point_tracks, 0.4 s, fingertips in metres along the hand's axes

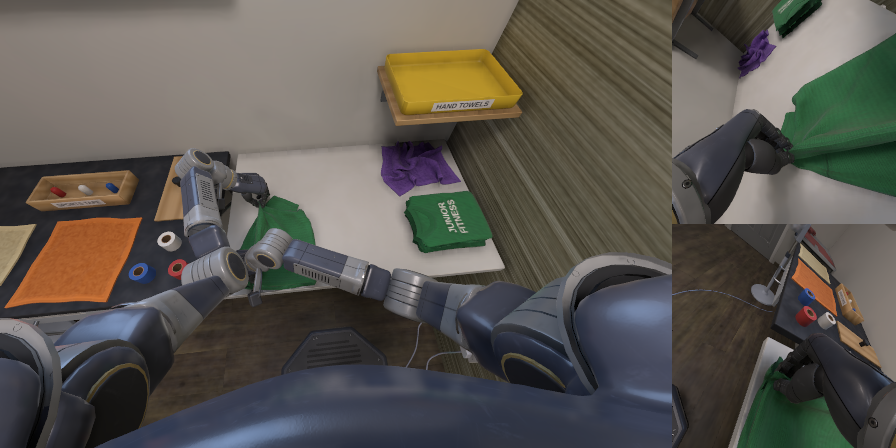R -253 162 694, -2 50 86, -100 -7 2, 2, tips 14 34 125, 21 51 126, 3 52 127, -13 47 122, -28 49 109. L -252 -68 801, -6 46 89, -93 29 -21, 0, tips 15 -38 125, 22 -52 126, 4 -49 126, -12 -47 121, -27 -49 109. Base. Head -6 60. Camera 1536, 0 -50 -87
0: (232.8, 264.6, 0.590)
1: (251.0, 279.7, 0.693)
2: (243.3, 279.1, 0.694)
3 thumb: (0.014, 0.034, 0.125)
4 index: (0.021, 0.051, 0.126)
5 middle: (0.003, 0.052, 0.127)
6 ring: (-0.013, 0.047, 0.122)
7 little: (-0.028, 0.049, 0.109)
10: (249.9, 180.1, 0.695)
11: (256.1, 203.3, 0.799)
12: (262.2, 201.7, 0.803)
13 thumb: (0.015, -0.038, 0.125)
14 index: (0.022, -0.052, 0.126)
15 middle: (0.004, -0.049, 0.126)
16 ring: (-0.012, -0.047, 0.121)
17 little: (-0.027, -0.049, 0.109)
base: (0.000, 0.000, 0.000)
head: (-0.106, 1.048)

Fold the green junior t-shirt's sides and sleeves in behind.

0: (232.6, 267.3, 0.606)
1: (250.6, 281.5, 0.709)
2: (243.9, 281.0, 0.710)
3 thumb: (0.022, 0.082, 0.097)
4 index: (0.018, 0.025, 0.112)
5 middle: (0.006, 0.035, 0.117)
6 ring: (-0.012, 0.046, 0.121)
10: (250.0, 180.1, 0.695)
11: (256.2, 203.3, 0.799)
12: (262.2, 201.7, 0.803)
13 thumb: (0.022, -0.085, 0.097)
14 index: (0.018, -0.025, 0.112)
15 middle: (0.005, -0.035, 0.118)
